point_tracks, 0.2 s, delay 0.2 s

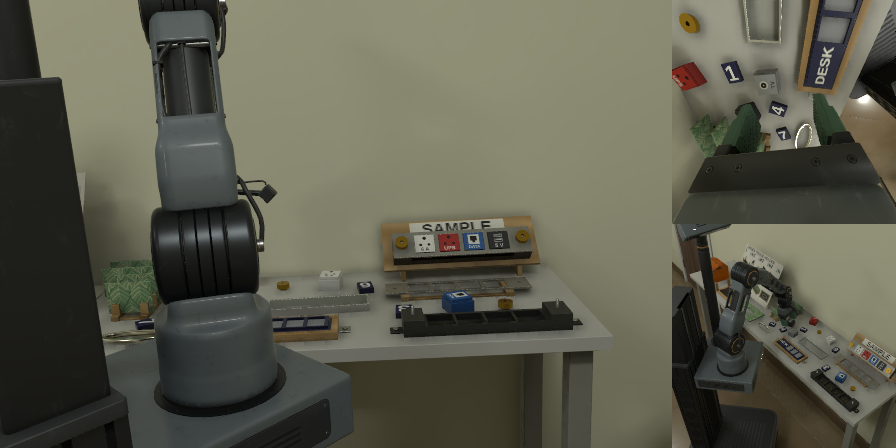R -199 52 1193, 18 92 34, 24 29 -93, 66. Base. Camera 458, -6 -97 -24
0: (207.6, 188.9, 1.153)
1: (222.0, 244.2, 1.233)
2: (226.0, 260.1, 1.154)
base: (0.000, 0.000, 0.000)

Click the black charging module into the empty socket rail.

0: (191.1, 212.3, 1.237)
1: (197.5, 266.1, 1.310)
2: (204.0, 279.7, 1.231)
